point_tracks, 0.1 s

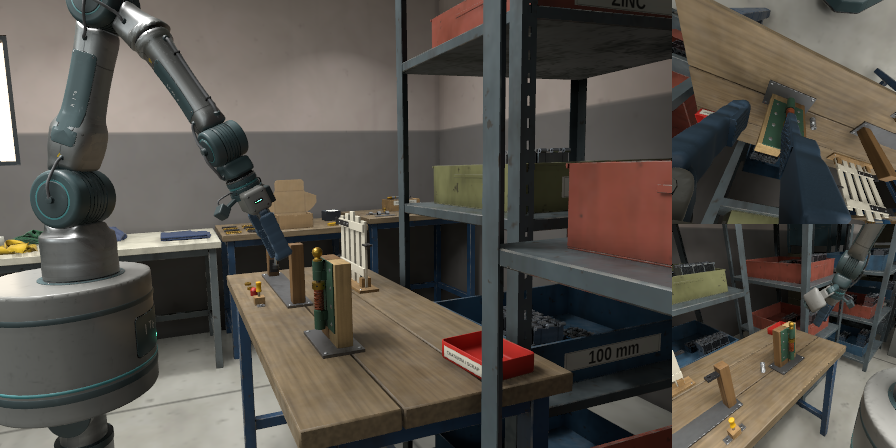R -129 57 999, 39 87 29, -43 -11 90, 42. Camera 415, -3 -99 -12
0: (250.6, 199.7, 0.963)
1: (279.8, 251.9, 0.971)
2: (270.8, 247.1, 1.027)

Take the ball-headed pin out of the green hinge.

0: (261.1, 199.2, 0.993)
1: (293.9, 246.7, 1.008)
2: (282.8, 242.7, 1.062)
